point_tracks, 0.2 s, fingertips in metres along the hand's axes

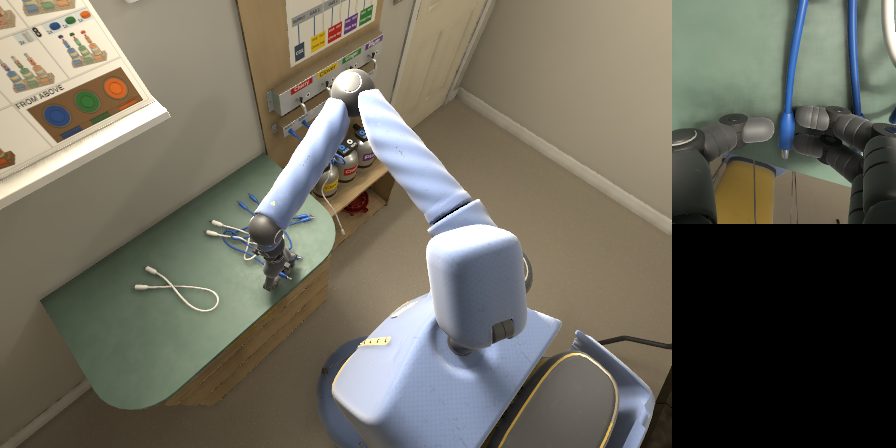R -197 182 1192, -4 47 88, 47 -77 43, 18, tips 0 -21 158, 15 20 159, -15 20 159. Base. Camera 1950, 5 -48 -88
0: (276.0, 261.6, 1.086)
1: (277.0, 278.4, 1.184)
2: (282.8, 269.4, 1.200)
3 thumb: (0.000, -0.021, 0.158)
4 index: (0.015, 0.020, 0.159)
5 middle: (-0.015, 0.020, 0.159)
base: (0.000, 0.000, 0.000)

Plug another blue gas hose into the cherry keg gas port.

0: (275.9, 262.1, 1.086)
1: (276.2, 279.4, 1.182)
2: (282.8, 269.6, 1.201)
3 thumb: (0.000, -0.023, 0.159)
4 index: (0.015, 0.022, 0.161)
5 middle: (-0.015, 0.022, 0.160)
